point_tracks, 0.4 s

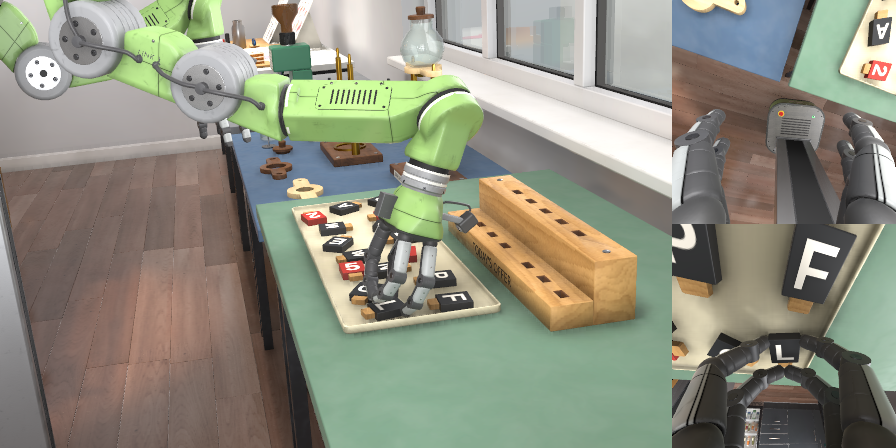R 68 97 1104, -28 94 17, 34 26 -90, 31, tips 18 -22 146, 18 24 146, -18 7 141, -18 -7 141. L -216 -174 1621, 15 95 28, 45 19 -87, 126, tips 18 74 147, 18 -74 147, -18 -74 147, -18 74 147. Base. Camera 460, -8 -95 -31
0: (413.9, 210.2, 1.083)
1: (379.4, 290.0, 1.126)
2: (394.5, 303.2, 1.081)
3: (0.018, -0.022, 0.146)
4: (0.018, 0.024, 0.146)
5: (-0.018, 0.007, 0.141)
6: (-0.018, -0.007, 0.141)
10: (211.5, 70.9, 1.587)
11: (236.1, 136.6, 1.557)
12: (211.1, 129.4, 1.685)
13: (0.018, 0.074, 0.147)
14: (0.018, -0.074, 0.147)
15: (-0.018, -0.074, 0.147)
16: (-0.018, 0.074, 0.147)
base: (0.000, 0.000, 0.000)

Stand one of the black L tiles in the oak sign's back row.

0: (412.8, 187.6, 1.074)
1: (380.0, 270.7, 1.110)
2: (390.7, 279.5, 1.078)
3: (0.018, -0.015, 0.144)
4: (0.018, 0.013, 0.143)
5: (-0.018, 0.012, 0.144)
6: (-0.018, -0.012, 0.144)
10: (211.6, 70.9, 1.587)
11: (236.2, 136.6, 1.557)
12: (211.2, 129.4, 1.685)
